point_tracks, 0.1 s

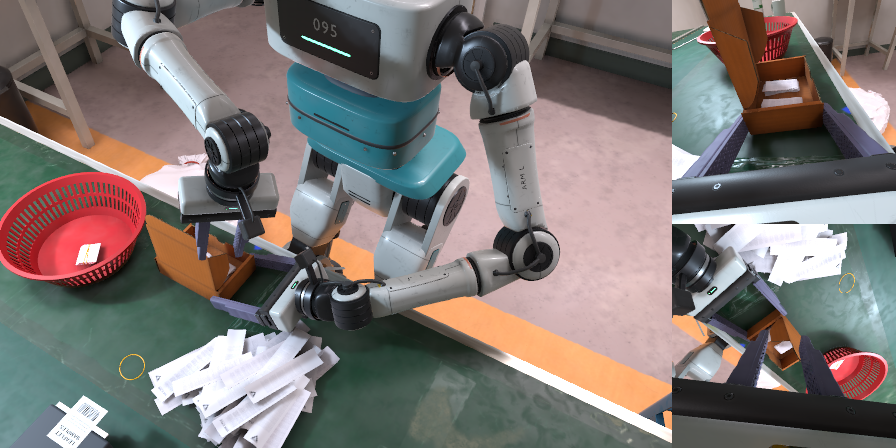R -181 38 898, -24 53 81, -94 7 -33, 45. L -183 105 1065, -80 -10 59, 50 -65 57, 103. Base. Camera 881, -1 -67 -74
0: (226.1, 205.2, 0.800)
1: (240.0, 245.8, 0.908)
2: (198.1, 249.4, 0.887)
10: (285.1, 290.7, 0.995)
11: (255.5, 257.1, 1.101)
12: (216.0, 303.9, 1.030)
base: (0.000, 0.000, 0.000)

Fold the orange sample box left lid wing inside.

0: (224.9, 223.8, 0.829)
1: (237.1, 260.4, 0.938)
2: (196.6, 264.1, 0.915)
10: (284.9, 290.7, 0.995)
11: (254.6, 258.0, 1.099)
12: (216.7, 302.9, 1.032)
